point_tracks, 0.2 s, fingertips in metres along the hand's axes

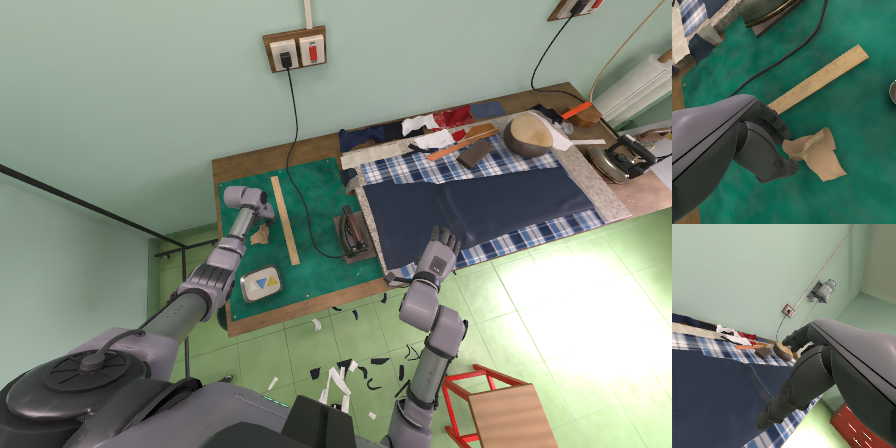R 271 67 658, 28 -13 95, 46 -85 -26, 96, tips 15 -12 123, 26 105 124, 5 106 125, -16 106 122, -40 102 103. L -317 0 958, -41 48 78, -83 15 -53, 30, tips 15 -24 124, 22 -69 125, 5 -70 125, -13 -70 122, -33 -70 110. Base. Camera 963, 0 -36 -93
0: (432.6, 257.1, 0.544)
1: (416.2, 261.6, 0.673)
2: (438.6, 229.1, 0.644)
3 thumb: (0.015, -0.012, 0.123)
4 index: (0.026, 0.105, 0.124)
5 middle: (0.005, 0.106, 0.125)
6 ring: (-0.016, 0.106, 0.122)
7 little: (-0.040, 0.102, 0.103)
10: (265.6, 208.2, 0.865)
11: (254.8, 223.9, 0.945)
12: (266.7, 222.2, 0.972)
13 thumb: (0.015, -0.024, 0.124)
14 index: (0.022, -0.069, 0.125)
15 middle: (0.005, -0.070, 0.125)
16 ring: (-0.013, -0.070, 0.122)
17 little: (-0.033, -0.070, 0.110)
base: (0.000, 0.000, 0.000)

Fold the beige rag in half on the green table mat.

10: (263.3, 210.0, 0.861)
11: (254.7, 225.6, 0.946)
12: (266.9, 223.4, 0.971)
13 thumb: (0.015, -0.023, 0.124)
14 index: (0.022, -0.070, 0.125)
16 ring: (-0.013, -0.071, 0.122)
17 little: (-0.033, -0.071, 0.110)
